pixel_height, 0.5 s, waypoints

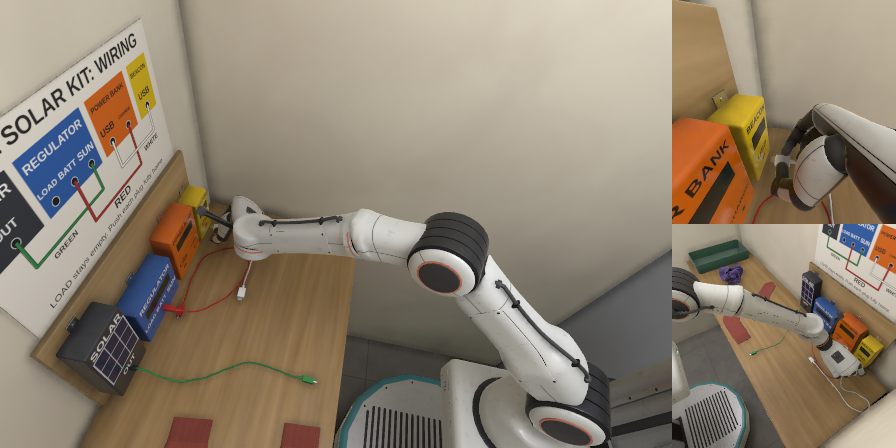R -203 812 633, -54 83 13, 22 -1 98, 3, tips 24 48 155, 26 83 157, 9 63 94, -15 59 84, -31 58 76. Camera 892, 12 75 65, 99 -16 0

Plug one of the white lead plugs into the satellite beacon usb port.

R214226080500512500497t500504498i500497499m500499501r500500500l501500500
